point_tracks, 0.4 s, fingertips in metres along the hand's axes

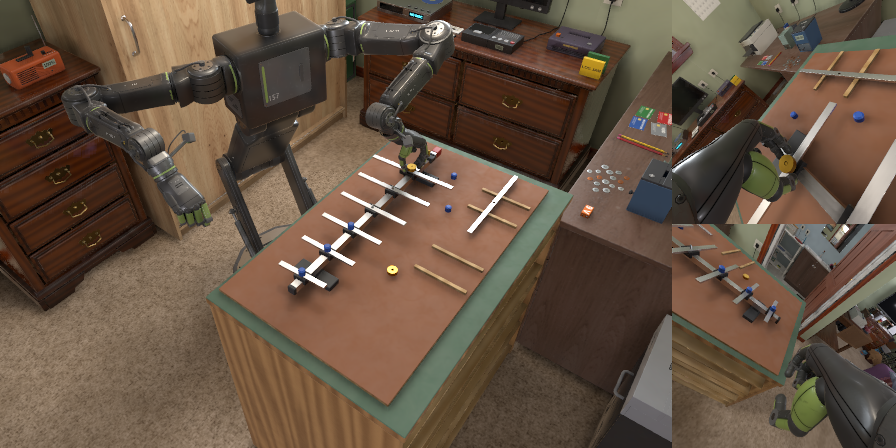R -345 -5 1326, 2 71 70, 76 45 -48, 15, tips 18 26 107, 17 68 107, 6 43 74, -10 40 66, -21 39 60. L 223 -171 1569, 3 72 69, -87 35 -34, 28, tips 15 -25 124, 24 -69 125, 7 -68 125, -10 -40 66, -21 -39 59. Base. Camera 1926, -3 -72 -70
0: (186.0, 184.1, 1.242)
1: (192.2, 217.8, 1.334)
2: (201.0, 224.0, 1.318)
3 thumb: (0.018, 0.026, 0.107)
4 index: (0.017, 0.068, 0.107)
5 middle: (0.006, 0.043, 0.074)
6 ring: (-0.010, 0.040, 0.066)
7 little: (-0.021, 0.039, 0.060)
10: (413.7, 130.7, 1.486)
11: (403.8, 167.6, 1.561)
12: (417.3, 162.5, 1.577)
13 thumb: (0.015, -0.025, 0.124)
14 index: (0.024, -0.069, 0.125)
15 middle: (0.007, -0.068, 0.125)
16 ring: (-0.010, -0.040, 0.066)
17 little: (-0.021, -0.039, 0.059)
base: (0.000, 0.000, 0.000)

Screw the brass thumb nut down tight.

0: (185.9, 184.3, 1.242)
1: (192.1, 217.9, 1.334)
2: (201.0, 224.2, 1.318)
3 thumb: (0.017, 0.025, 0.107)
6 ring: (-0.010, 0.040, 0.065)
10: (413.7, 131.0, 1.486)
11: (404.3, 166.8, 1.564)
12: (416.7, 163.6, 1.574)
13 thumb: (0.015, -0.030, 0.124)
14 index: (0.024, -0.066, 0.125)
